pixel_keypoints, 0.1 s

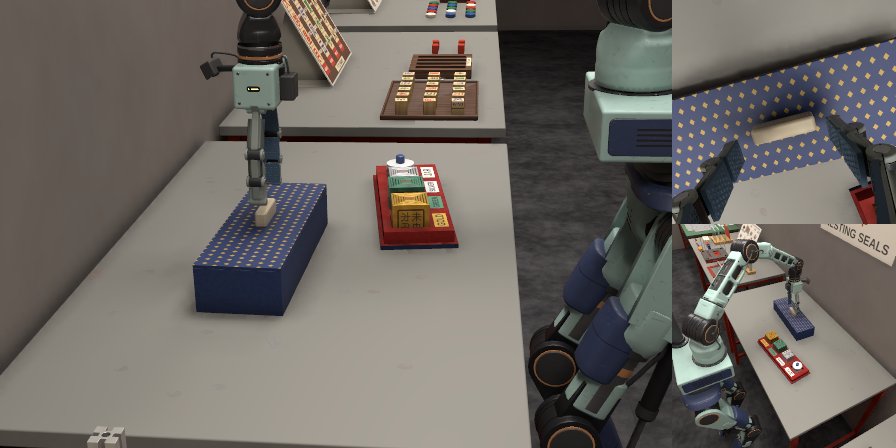R -104 -61 1541, 2 94 35, 16 -35 92, 86. Base. Camera 614, -3 -94 -35

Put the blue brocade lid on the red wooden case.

R426341505 B500500500
